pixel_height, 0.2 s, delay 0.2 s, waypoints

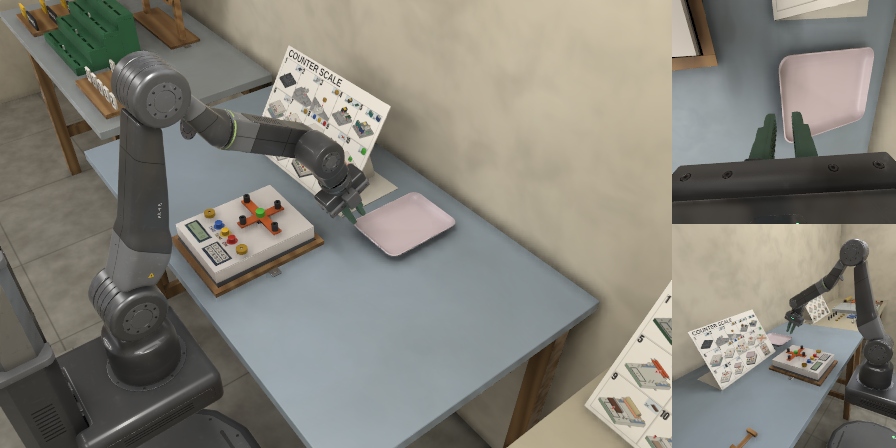R 34 940 1122, 33 91 25, 73 -42 55, 17. Base. Camera 1050, -1 65 76, 100 1 0

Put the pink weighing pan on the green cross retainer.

R364226079503500496500 B500500500
